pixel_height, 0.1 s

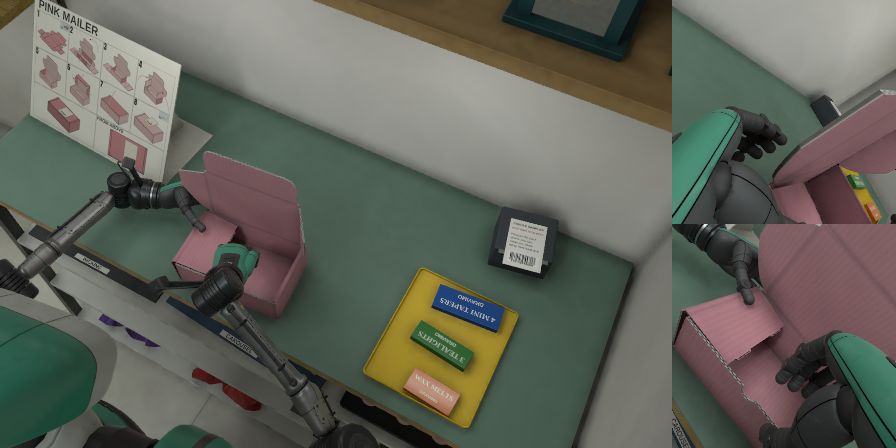R -191 1097 576, -1 100 8, 4 -8 100, 40, tips 15 20 125, 21 75 125, 4 75 125, -13 75 122, -27 76 110. L -238 1132 752, 73 5 -68, -67 -8 -74, 81, tips 15 2 124, 21 -94 126, 4 -94 125, -12 -95 121, -27 -94 107. Base. Camera 1208, 1 84 54, 100 -1 0

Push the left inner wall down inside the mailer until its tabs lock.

R225271120503482502501t500500500i500500500m500500500r500500500l500500500 L218213071501500499485t489491499i500500500m500501500r500500500l500499500 B500500500
